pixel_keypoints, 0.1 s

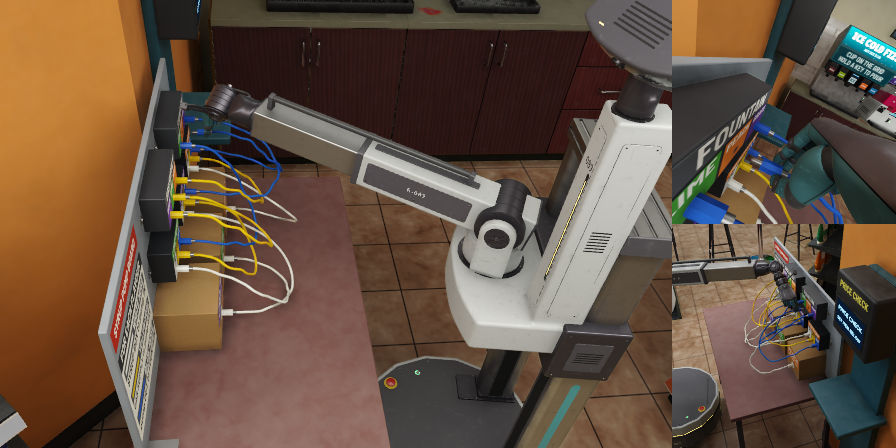R -363 -266 1713, -31 62 72, -3 -77 64, 10, tips 15 34 122, 24 60 122, 7 59 123, -8 28 65, -17 31 57. Base. Camera 2095, 6 -74 -66

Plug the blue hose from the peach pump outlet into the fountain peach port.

R374311499365362501365355497t501514495i499492498m499493497r500500499l501500502 B500500500
